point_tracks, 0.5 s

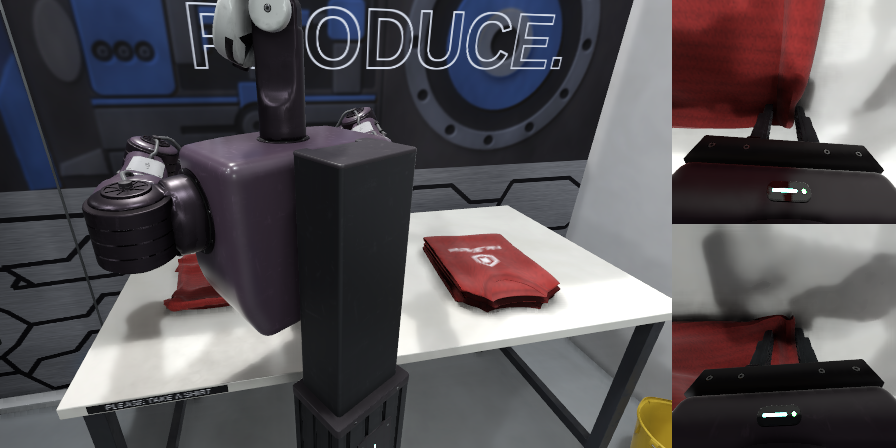R -189 94 1210, -1 91 40, 98 -7 20, 31. L -143 179 1016, -1 91 41, 98 -8 19, 31. Base. Camera 1400, 1 -91 -41
0: (275.6, 217.9, 1.162)
1: (269.6, 252.2, 1.205)
2: (285.2, 250.9, 1.215)
10: (280.8, 249.6, 0.967)
11: (292.4, 287.0, 1.021)
12: (273.8, 289.0, 1.011)
base: (0.000, 0.000, 0.000)

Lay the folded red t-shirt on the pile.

0: (273.6, 219.3, 1.161)
1: (269.6, 253.4, 1.206)
2: (282.6, 252.1, 1.214)
10: (278.2, 250.3, 0.966)
11: (288.8, 287.7, 1.020)
12: (273.2, 289.6, 1.012)
